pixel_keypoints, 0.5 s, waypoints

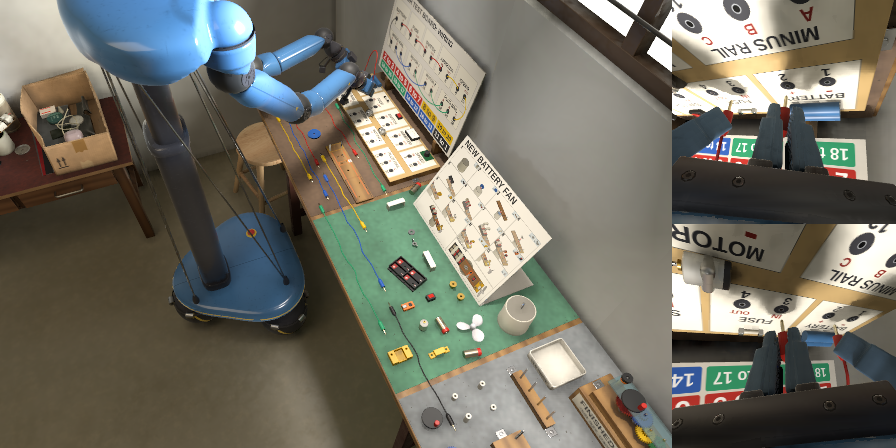R 129 -514 1976, 37 5 93, -81 -47 35, 10. L 96 -577 2025, 64 52 57, 11 -79 60, 10. Base. Camera 1339, 0 -61 -80

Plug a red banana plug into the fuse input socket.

R522289504534305505531302503 L505253503524283501524287504 B500500500
